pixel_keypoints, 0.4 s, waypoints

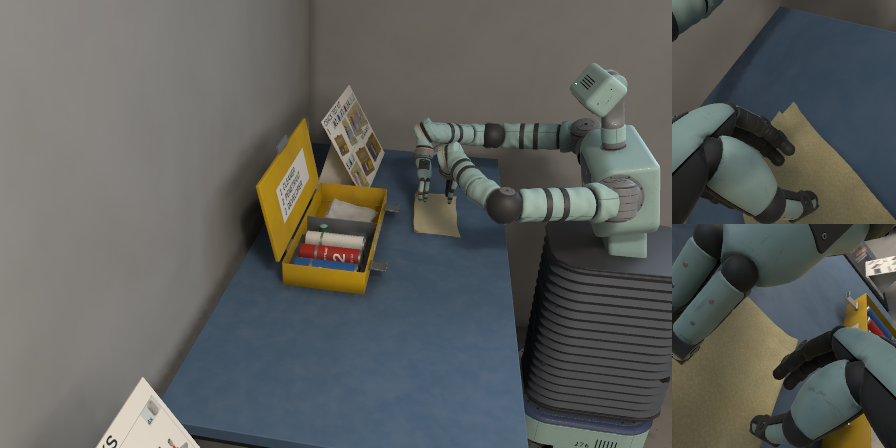R 282 -93 1982, -1 87 48, -19 47 -86, 36, tips 12 15 104, 18 63 105, 4 64 105. L 361 -85 1962, -2 87 49, -19 47 -86, 36, tips 13 -15 104, 18 -63 105, 3 -64 105. Base. Camera 946, 2 -87 -49

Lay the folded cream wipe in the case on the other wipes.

R587424510584468512583481508t500500500i500501500m500499500 L612429515608484517608475513t500500500i500500501m500500500 B500500500
